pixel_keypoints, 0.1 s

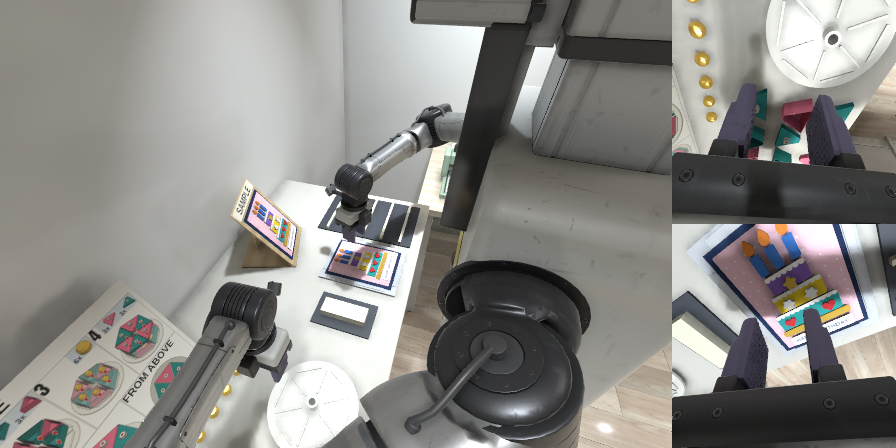R 51 24 925, 4 75 66, 65 -52 55, 33. L -126 254 592, 4 74 67, 94 20 -28, 44. Base. Camera 763, -4 -74 -67

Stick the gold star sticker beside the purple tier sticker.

R516472529512527529521514525 L416655500 B500500500
